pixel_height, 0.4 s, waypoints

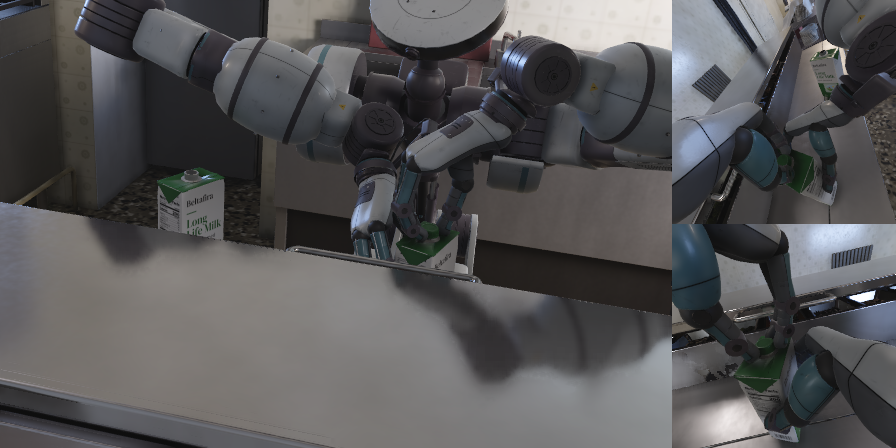R 157 570 1057, 54 74 -39, -57 -1 -82, 84, tips 22 3 154, 29 108 156, 6 107 155. L 167 475 1053, 0 100 1, 95 0 30, 19, tips 21 -38 153, 30 -77 155, 6 -77 154. Camera 689, 3 42 91, 100 -8 0

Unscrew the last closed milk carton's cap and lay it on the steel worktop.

R413280119501500499486t499514500i500499500m501490499 L427222214499422500484t502489497i500507498m500502499
